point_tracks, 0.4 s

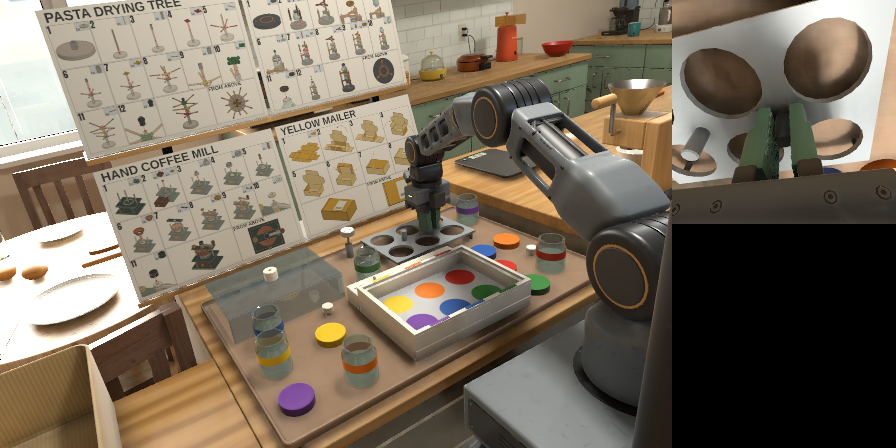R 226 -1 1166, 13 90 41, 88 -30 38, 13. Base. Camera 552, -13 -90 -41
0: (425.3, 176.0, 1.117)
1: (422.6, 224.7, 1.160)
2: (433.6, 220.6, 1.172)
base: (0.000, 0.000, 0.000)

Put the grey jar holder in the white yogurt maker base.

0: (424.4, 154.1, 1.091)
1: (422.7, 204.3, 1.135)
2: (431.8, 201.2, 1.145)
